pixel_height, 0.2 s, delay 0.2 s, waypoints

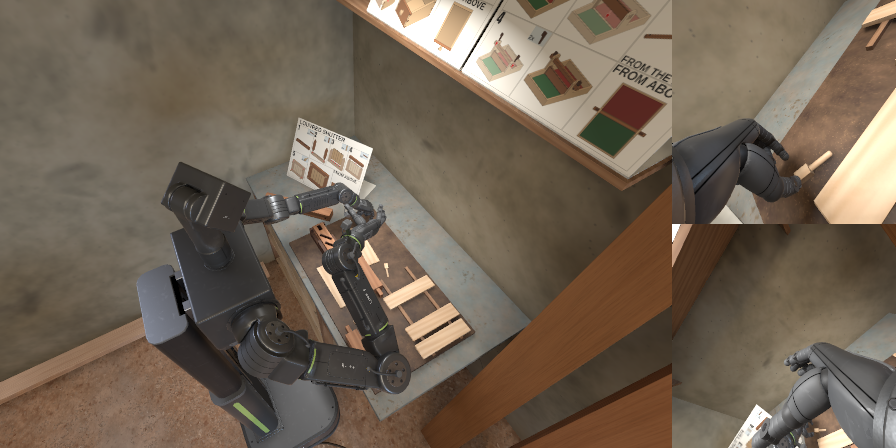R 38 768 669, -15 7 99, 96 26 13, 81, tips 13 -10 103, 18 89 104, 3 90 105, -11 90 102, -24 88 86. L 64 1212 986, -1 100 0, -99 -1 -17, 13, tips 13 -21 104, 13 -57 105, 5 -37 62, -8 -34 56, -18 -33 50. Base. Camera 1278, -4 78 62, 100 5 0

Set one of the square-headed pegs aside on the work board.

R363207510 L365223035500501500501t500500500i501500500m500500500r500500500l500500499 B500500500
